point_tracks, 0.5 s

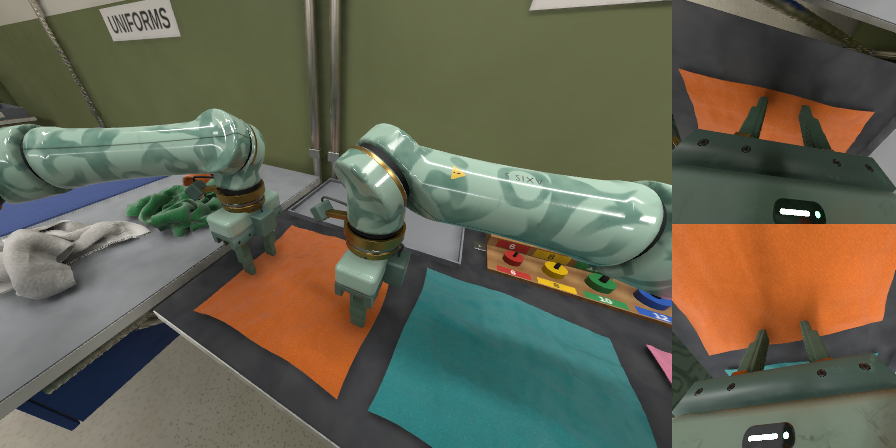R 45 121 342, 1 81 58, 47 -52 72, 45. L -143 64 423, 1 81 59, 46 -52 72, 45. Base. Head 20 36. Camera 316, 0 -81 -58
0: (371.2, 242.2, 0.272)
1: (355.8, 319.9, 0.319)
2: (371.9, 286.8, 0.366)
10: (243.9, 202.1, 0.353)
11: (270.8, 246.8, 0.447)
12: (246.6, 268.5, 0.400)
base: (0.000, 0.000, 0.000)
head: (0.351, 0.622)

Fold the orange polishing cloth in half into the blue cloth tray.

0: (370.8, 245.3, 0.276)
1: (355.6, 321.7, 0.322)
2: (371.5, 288.7, 0.369)
10: (244.6, 204.9, 0.356)
11: (271.3, 248.8, 0.449)
12: (247.3, 270.5, 0.403)
